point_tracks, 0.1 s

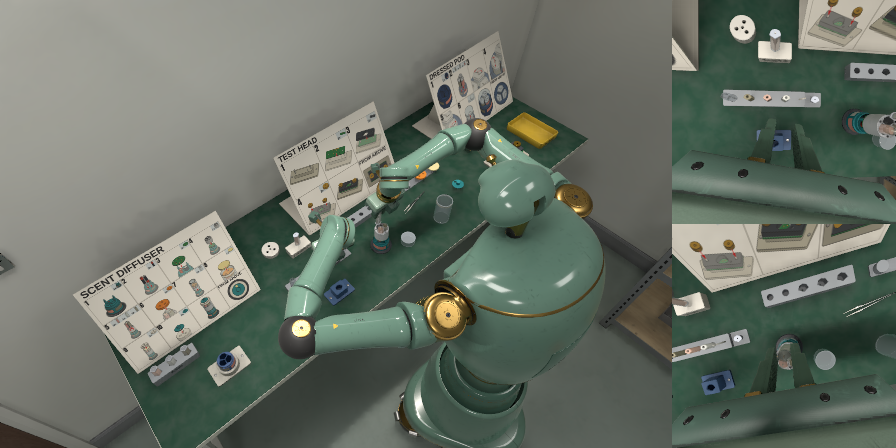R 132 -37 1383, -12 42 90, 80 -50 34, 19. L -19 86 1303, -11 32 94, 89 -40 24, 24. Base. Camera 2090, -6 -60 -79
0: (385.9, 192.8, 1.274)
1: (372.6, 214.4, 1.376)
2: (382.2, 208.2, 1.389)
10: (332.7, 240.8, 1.191)
11: (335.2, 249.3, 1.309)
12: (321.9, 255.5, 1.298)
base: (0.000, 0.000, 0.000)

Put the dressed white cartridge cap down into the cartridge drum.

0: (387.1, 193.0, 1.275)
1: (374.6, 214.7, 1.376)
2: (381.9, 210.0, 1.387)
10: (332.8, 240.8, 1.191)
11: (335.2, 249.3, 1.309)
12: (322.0, 255.4, 1.298)
